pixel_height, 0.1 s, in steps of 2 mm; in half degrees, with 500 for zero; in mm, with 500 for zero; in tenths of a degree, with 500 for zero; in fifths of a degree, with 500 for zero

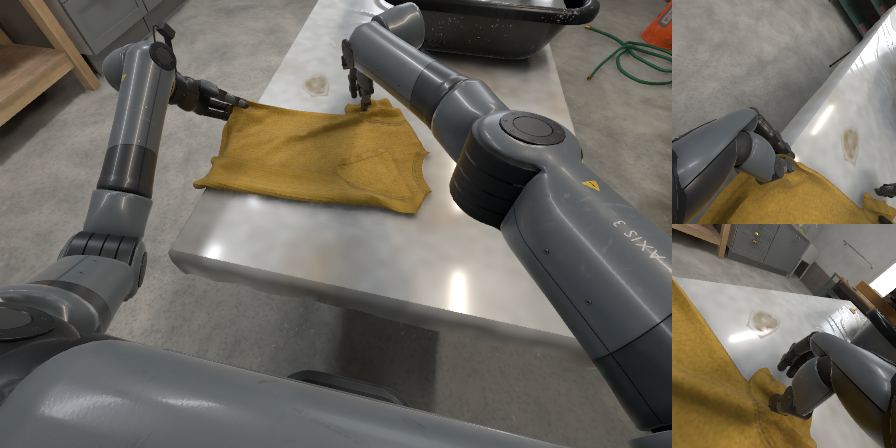R 60 450 649, -1 100 0, -26 -1 97, 36, tips 17 20 124, 26 73 125, 6 73 124, -15 73 121. L -221 448 622, 91 40 9, 36 -67 -65, 0, tips 16 -37 124, 24 -49 124, 6 -49 125, -13 -47 121. Base. Head 12 57. Camera 1204, 0 84 54, 100 0 0

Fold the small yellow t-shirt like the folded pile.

R362101373500500500501t500500500i500499500m500500500r500500500 L240103378500500500500t506462479i498523488m500513493r500500500 B500500500
